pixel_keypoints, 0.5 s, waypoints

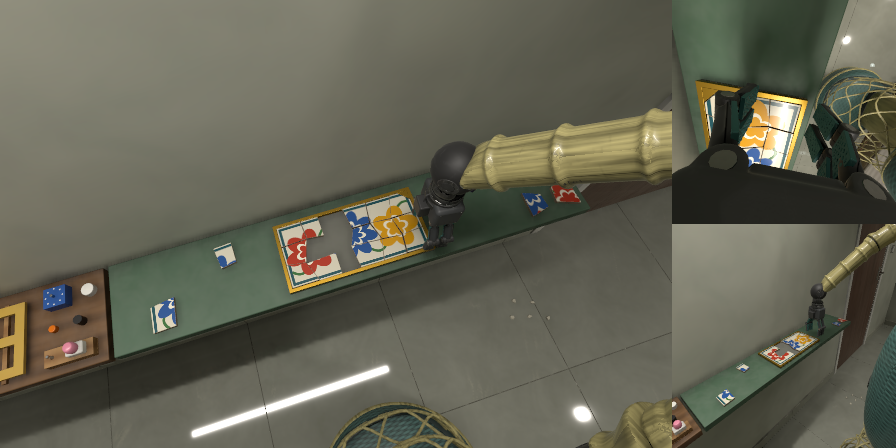R 204 4 860, 2 42 91, 19 89 -41, 72. Base. Camera 856, -4 -41 -91

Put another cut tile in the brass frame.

R701416529673433525682487525 B500500500
